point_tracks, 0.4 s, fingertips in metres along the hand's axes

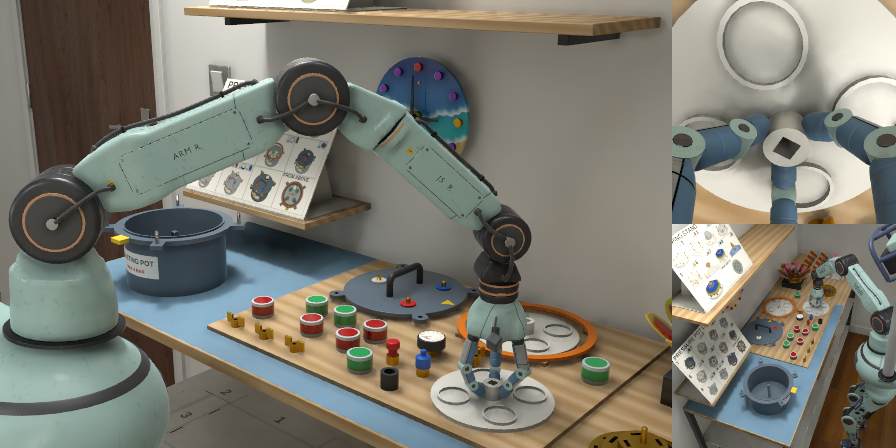R 247 253 1295, 1 96 29, -73 -19 65, 23, tips 0 -18 146, 18 11 146, -16 9 145. Base. Camera 658, 0 -96 -29
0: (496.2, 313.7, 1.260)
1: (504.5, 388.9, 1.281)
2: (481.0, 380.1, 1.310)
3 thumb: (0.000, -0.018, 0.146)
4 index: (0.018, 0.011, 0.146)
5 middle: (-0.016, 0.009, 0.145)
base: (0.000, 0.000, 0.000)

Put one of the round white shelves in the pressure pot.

0: (480.8, 266.3, 1.260)
1: (485.3, 340.9, 1.286)
2: (470.1, 335.8, 1.305)
3 thumb: (0.000, 0.006, 0.132)
4 index: (-0.011, -0.008, 0.125)
5 middle: (0.012, -0.007, 0.125)
